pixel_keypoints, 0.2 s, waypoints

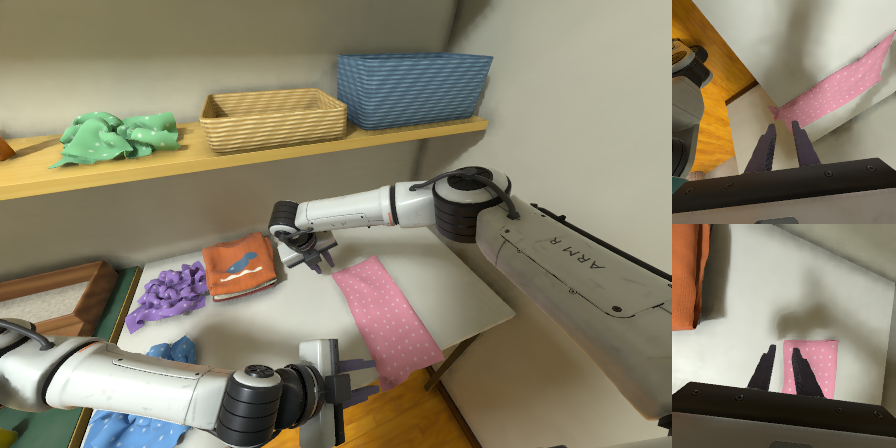R -33 120 645, 23 50 84, 90 -44 1, 30. L 66 298 438, 63 35 69, -8 -86 51, 30. Base. Head -12 40. Camera 1376, 0 -77 -64

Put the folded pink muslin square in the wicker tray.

R475529477479563476495553477 L488729474525697484530743479 B500500500
